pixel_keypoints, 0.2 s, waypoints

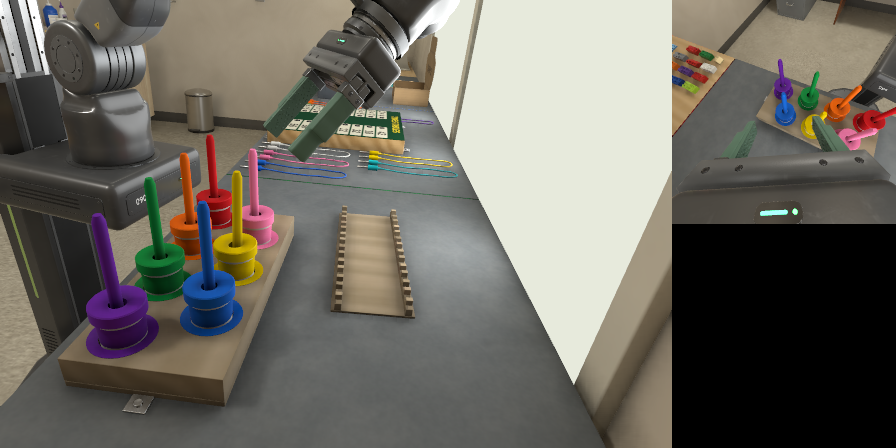R -51 -96 450, -67 74 7, -41 -44 80, 80. Camera 382, 7 -89 -46

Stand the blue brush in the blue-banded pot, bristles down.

done
